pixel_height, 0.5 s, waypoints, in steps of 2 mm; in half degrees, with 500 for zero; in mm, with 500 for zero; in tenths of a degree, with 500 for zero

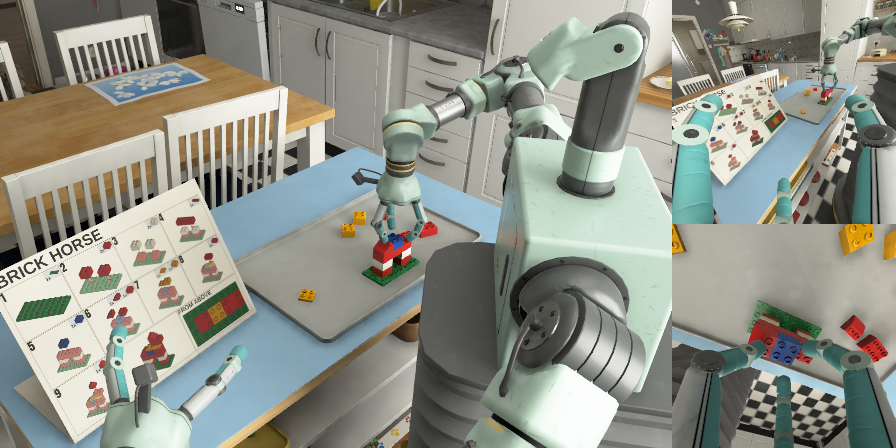R 139 749 1149, 0 100 0, 78 0 63, 48, tips 0 -32 147, 28 16 147, -28 16 147. L -185 559 542, 7 14 99, 92 -38 -2, 142, tips 0 82 147, 71 -41 147, -71 -41 147. Base. Camera 1676, 1 54 84, 100 -1 0

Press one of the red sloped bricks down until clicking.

R394234460499500500501t500500500i500500500m500500500 L175374558500500500500 B500500500
